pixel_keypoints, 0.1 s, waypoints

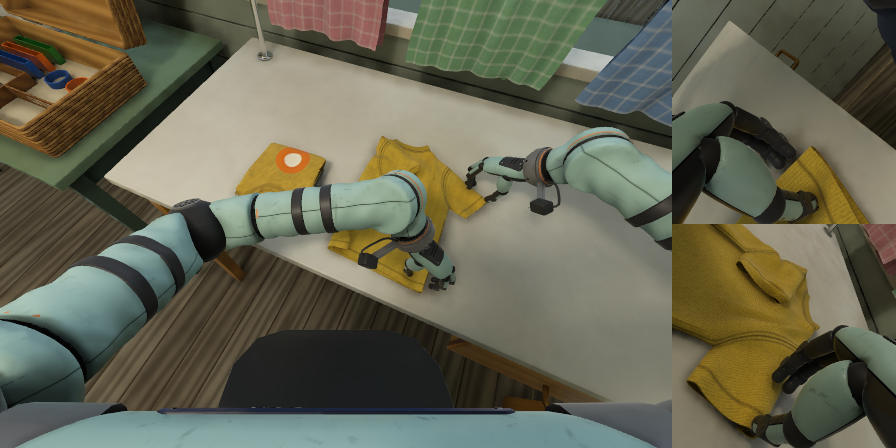R 304 -69 578, 1 47 88, -60 -70 37, 31, tips 12 18 105, 18 61 105, 4 61 105. L 160 100 509, 0 47 88, -89 -40 21, 32, tips 13 -17 105, 18 -61 106, 4 -62 105. Base. Head 0 54. Camera 1349, 0 -47 -88

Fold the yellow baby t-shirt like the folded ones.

R669404536648471532632450527t500500500i500499500m500499500 L605543508571571505595587507t502500500i500499499m500501500 B500500500 E500499
